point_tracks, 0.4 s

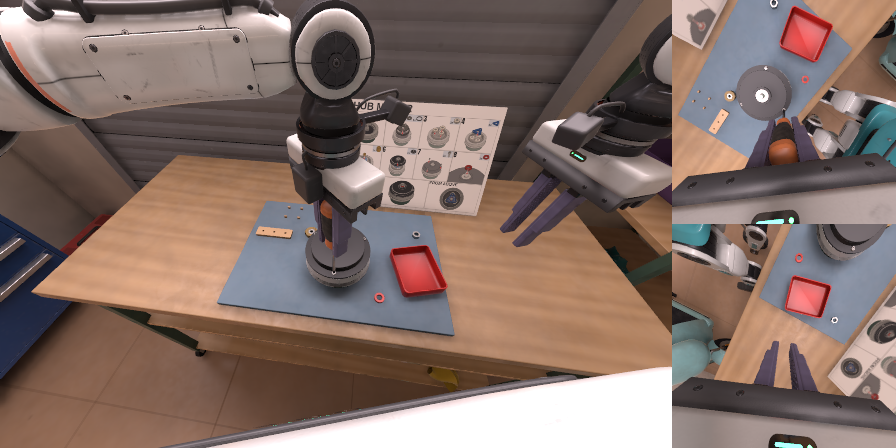R 311 15 385, -1 66 75, -22 -74 64, 20. L -6 29 376, 0 65 76, 61 60 -51, 29. Base. Head -8 49. Camera 509, 0 -66 -75
0: (572.3, 174.2, 0.294)
1: (525.0, 240.8, 0.372)
2: (507.8, 223.0, 0.397)
10: (330.9, 183.9, 0.285)
11: (340.8, 249.5, 0.363)
12: (323.2, 231.1, 0.388)
base: (0.000, 0.000, 0.000)
head: (-0.143, 0.855)

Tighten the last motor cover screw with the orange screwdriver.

0: (572.3, 174.0, 0.294)
1: (525.0, 240.7, 0.372)
2: (507.8, 222.9, 0.397)
10: (330.6, 184.4, 0.286)
11: (333.7, 244.8, 0.371)
12: (329.5, 235.8, 0.383)
